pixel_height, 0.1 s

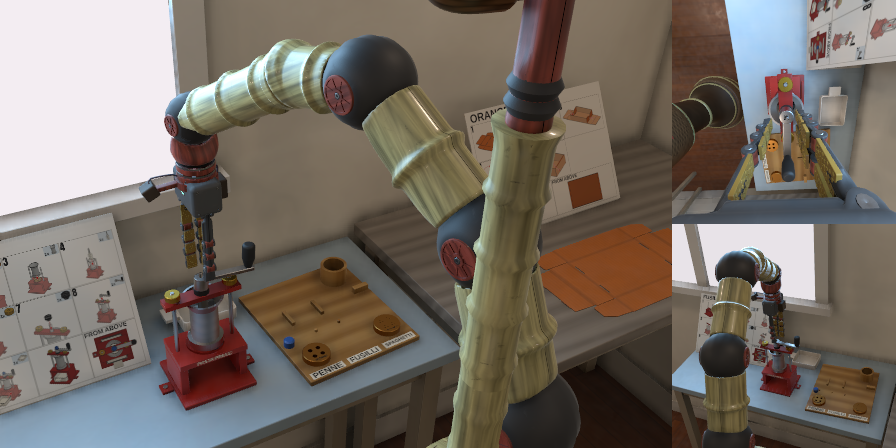R -204 848 1152, 0 100 0, -49 0 87, 38. Camera 1118, 2 55 83, 100 -3 0

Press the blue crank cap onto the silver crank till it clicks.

R220256289499498500494
